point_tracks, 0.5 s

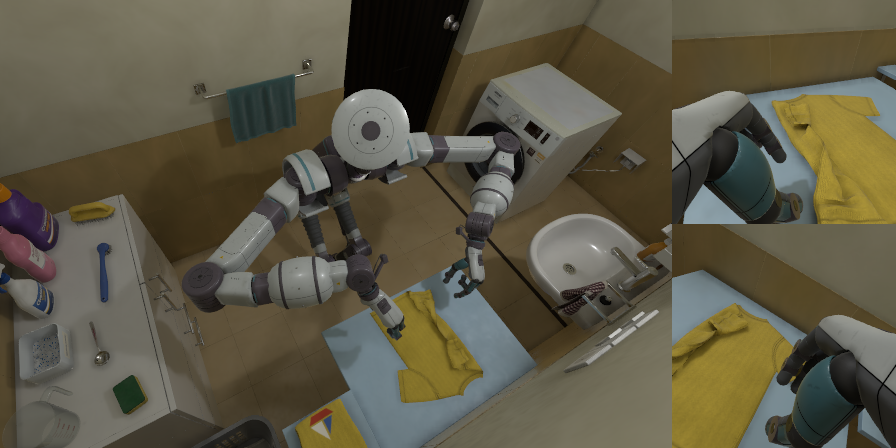R 168 316 1132, 7 50 86, 61 66 -44, 41, tips 21 27 153, 30 88 154, 6 88 155. L 437 235 1288, -53 67 52, -43 -74 52, 26, tips 21 -26 153, 22 -90 155, 9 -54 93. Base. Camera 2055, 6 -57 -82
0: (388.6, 308.6, 1.029)
1: (380.0, 312.0, 1.145)
2: (392.5, 326.5, 1.119)
3: (0.021, 0.027, 0.153)
4: (0.030, 0.088, 0.154)
5: (0.006, 0.088, 0.155)
10: (475.6, 266.4, 1.226)
11: (448.3, 280.9, 1.300)
12: (455.6, 291.0, 1.276)
13: (0.021, -0.026, 0.153)
14: (0.022, -0.090, 0.155)
15: (0.009, -0.054, 0.093)
base: (0.000, 0.000, 0.000)

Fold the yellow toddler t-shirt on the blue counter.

0: (388.6, 308.5, 1.029)
1: (380.0, 311.9, 1.146)
2: (392.5, 326.4, 1.119)
3: (0.021, 0.028, 0.153)
5: (0.006, 0.088, 0.154)
10: (467.9, 267.3, 1.249)
11: (441.9, 283.5, 1.314)
12: (446.2, 289.8, 1.298)
13: (0.022, -0.040, 0.151)
14: (0.024, -0.073, 0.153)
15: (0.009, -0.054, 0.090)
